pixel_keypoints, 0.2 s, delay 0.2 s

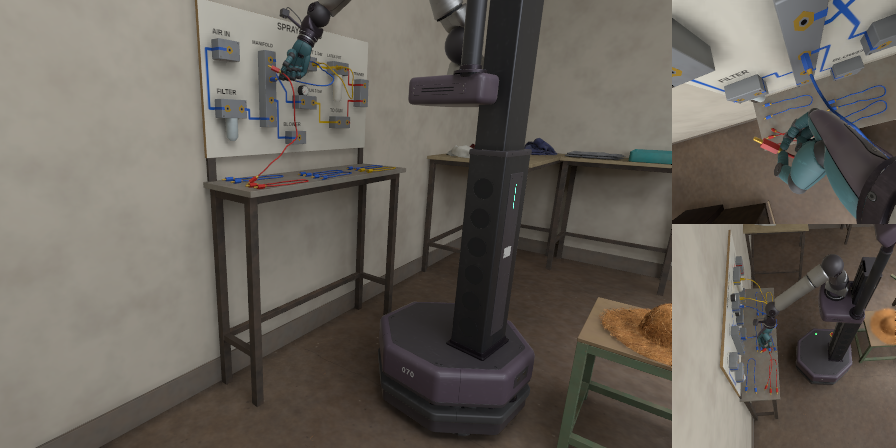R -174 -473 1276, -36 76 -54, -28 46 84, 0, tips 17 34 107, 20 50 108, 6 45 63, -10 43 56, -22 42 51. Base. Camera 996, 2 -97 -25

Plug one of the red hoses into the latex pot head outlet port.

R475207517457221511457235515t502511494i502489492m500500500r500500501l500500500
